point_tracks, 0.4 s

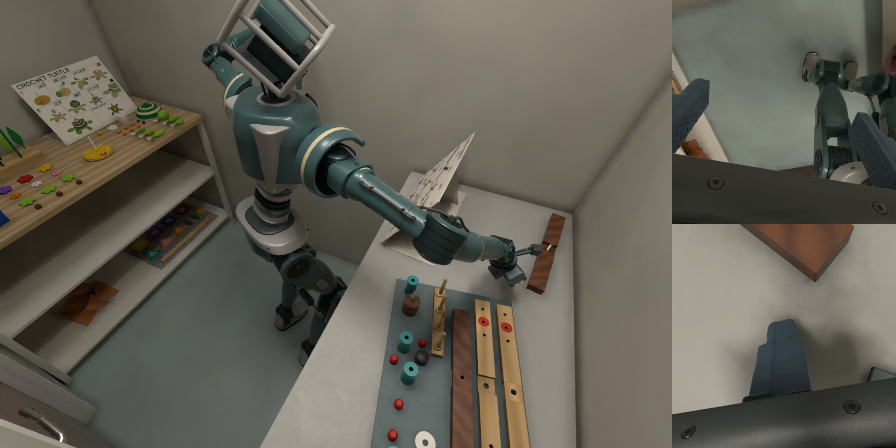R 534 163 1006, 53 47 70, 28 69 -67, 0. L -175 -552 1267, 1 70 72, 60 57 -56, 110. Base. Camera 865, 0 -70 -71
0: (503.3, 260.9, 0.921)
1: (507.8, 273.8, 1.013)
2: (511.9, 279.0, 0.999)
10: (286.0, 46.0, 1.181)
11: (298.7, 85.3, 1.231)
12: (280.9, 74.3, 1.304)
base: (0.000, 0.000, 0.000)

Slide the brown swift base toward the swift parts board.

0: (515.9, 258.3, 0.898)
1: (512.8, 264.9, 1.006)
2: (527.5, 280.2, 0.968)
10: (286.0, 46.0, 1.181)
11: (298.7, 85.4, 1.231)
12: (280.9, 74.4, 1.304)
